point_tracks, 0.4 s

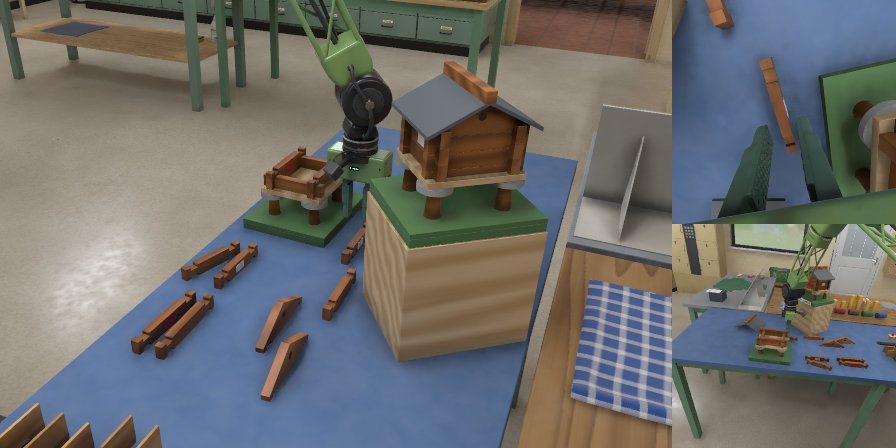R 39 -11 1270, -3 87 49, -92 -21 32, 26. Base. Camera 676, 2 -87 -49
0: (358.6, 159.1, 1.211)
1: (366.9, 219.8, 1.262)
2: (344.3, 214.7, 1.277)
base: (0.000, 0.000, 0.000)

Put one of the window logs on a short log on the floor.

0: (358.6, 171.5, 1.219)
1: (367.6, 231.2, 1.270)
2: (345.0, 226.4, 1.285)
